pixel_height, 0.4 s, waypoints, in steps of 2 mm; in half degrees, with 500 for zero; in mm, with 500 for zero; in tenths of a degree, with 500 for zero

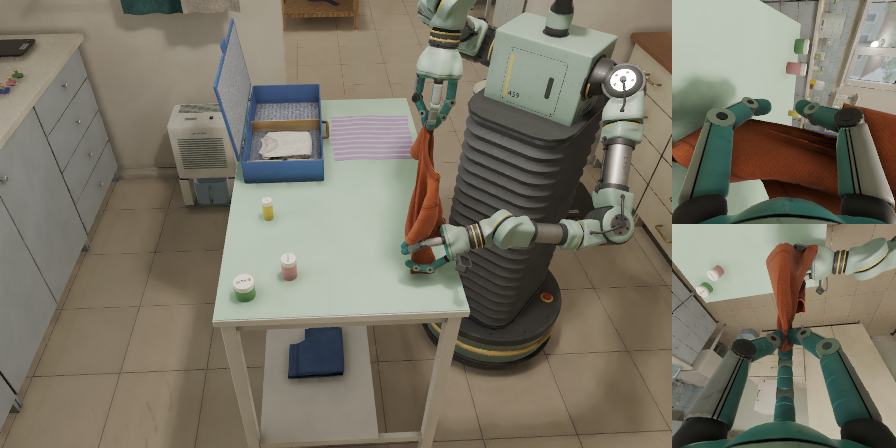R 193 580 984, -10 96 -26, 80 -7 -60, 1, tips 0 -5 148, 9 7 148, -7 6 149. L 174 937 954, -96 29 -4, -23 -81 -54, 32, tips 0 24 147, 22 -13 147, -20 -11 147. Base. Camera 1855, 0 66 75, 100 1 0

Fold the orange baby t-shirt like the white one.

R430116641500500500528t500525484i472482477m529482476 L407252460499500500486t500492500i494504500m506504500 B500500500
